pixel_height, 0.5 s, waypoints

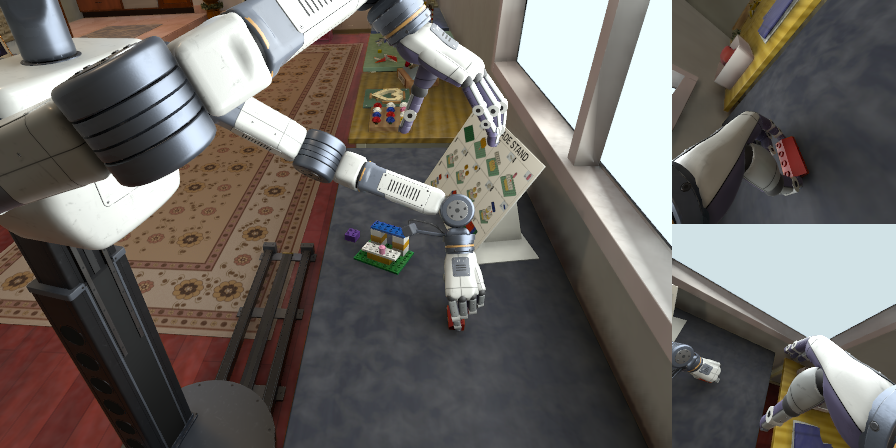R 139 243 572, 0 100 0, 95 0 -31, 96, tips 15 -12 123, 21 106 124, 4 106 125, -13 107 122, -28 104 102. L 220 714 675, 12 99 -2, 13 0 99, 40, tips 15 -7 125, 15 -80 125, 6 -43 72, -10 -40 64, -21 -39 57. Base. Camera 734, -3 57 82, 100 6 0

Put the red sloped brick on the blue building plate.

R447127491 L437277065500470500485t501481499i501518497m500500495r500500495l500500496 B500500500
